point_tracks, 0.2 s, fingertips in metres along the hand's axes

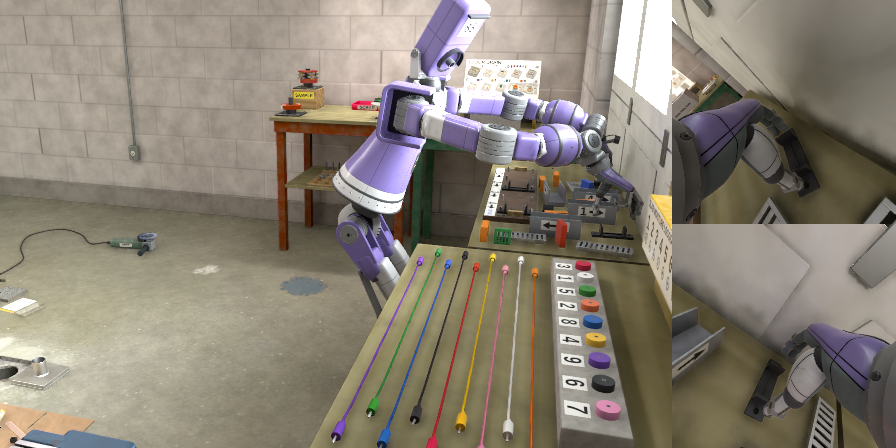R 791 -31 1849, 0 95 30, 97 7 -24, 83, tips 16 -3 124, 24 95 126, 7 96 125, -10 40 66. L 980 -176 2403, 0 95 31, -63 24 -74, 78, tips 15 0 125, 24 -93 125, 6 -93 125, -10 -40 66. Base. Camera 1499, 0 -95 -31
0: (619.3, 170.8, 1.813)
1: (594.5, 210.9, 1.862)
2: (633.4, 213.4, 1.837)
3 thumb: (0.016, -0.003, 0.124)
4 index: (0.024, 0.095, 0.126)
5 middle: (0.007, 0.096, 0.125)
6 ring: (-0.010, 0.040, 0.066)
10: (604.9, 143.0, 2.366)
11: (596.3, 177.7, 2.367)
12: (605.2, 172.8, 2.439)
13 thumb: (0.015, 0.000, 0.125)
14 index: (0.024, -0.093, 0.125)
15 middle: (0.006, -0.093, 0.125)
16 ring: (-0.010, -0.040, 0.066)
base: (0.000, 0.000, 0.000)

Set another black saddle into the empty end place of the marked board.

0: (619.3, 170.7, 1.813)
1: (594.5, 210.8, 1.862)
2: (633.4, 213.3, 1.837)
4 index: (0.024, 0.096, 0.125)
5 middle: (0.007, 0.095, 0.125)
10: (605.1, 143.7, 2.367)
11: (596.8, 178.2, 2.371)
12: (605.1, 173.6, 2.437)
13 thumb: (0.015, -0.004, 0.124)
14 index: (0.024, -0.088, 0.125)
15 middle: (0.006, -0.088, 0.125)
